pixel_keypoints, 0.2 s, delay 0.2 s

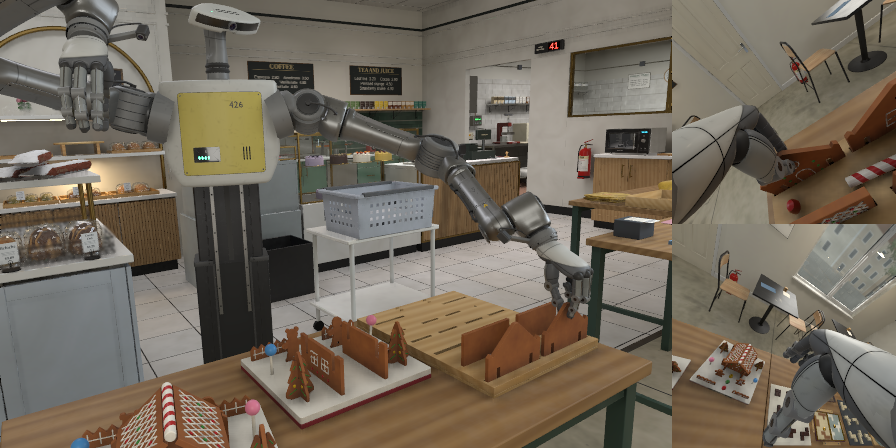R -387 -165 805, 3 98 19, 23 18 -96, 104, tips 9 -10 133, 25 112 135, 7 113 135, -11 113 131. L 493 185 1049, 7 99 14, -58 -7 81, 0, tips 17 -41 134, 18 -59 136, 7 -47 76, -11 -44 67. Base. Camera 1298, -4 -98 -19

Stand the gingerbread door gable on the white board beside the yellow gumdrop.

R256234500273349500256347500 L728544499t501488496i502514495m500500495r500499495 B500500500
